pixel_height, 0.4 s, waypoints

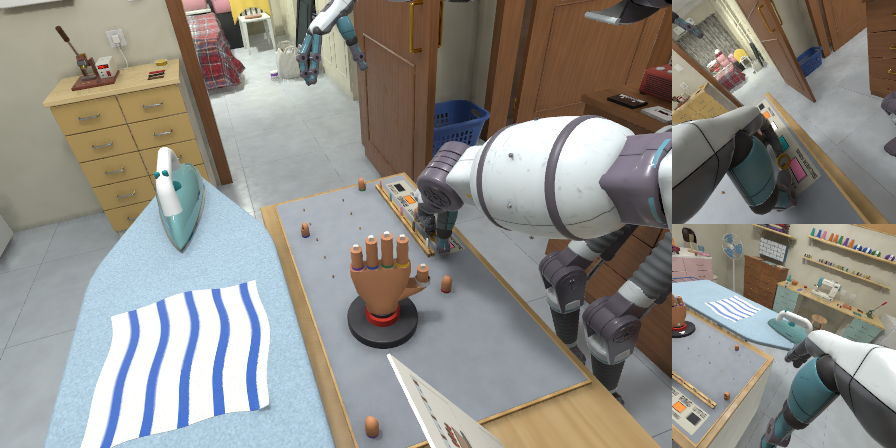R -27 306 1045, 12 97 -23, -89 0 -45, 119, tips 21 -14 152, 30 130 154, 6 130 154. L 154 562 678, 0 100 1, 13 1 -99, 19, tips 24 -31 133, 25 -86 135, 9 -54 93. Camera 573, -6 60 80, 100 10 0

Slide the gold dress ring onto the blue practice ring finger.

R336069267t500500500i500500500m500500500 L433238008500500500494t500495500i500505500m500500500
